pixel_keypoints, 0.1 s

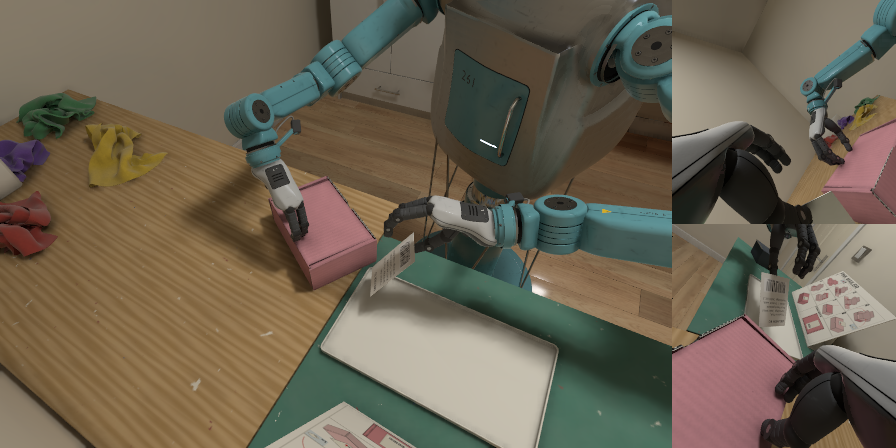R -84 0 777, 6 67 74, 44 65 -62, 33, tips 15 23 124, 22 71 126, 4 71 125. L 115 21 641, -65 43 62, 75 50 44, 53, tips 15 -12 124, 22 -79 125, 5 -80 125. Base. Camera 664, -6 -66 -75

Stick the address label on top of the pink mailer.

R448436510452486513463516507t501493501i500500500m500503502 L629467501580531499553503503t500498500i500500500m500500500 B500500500
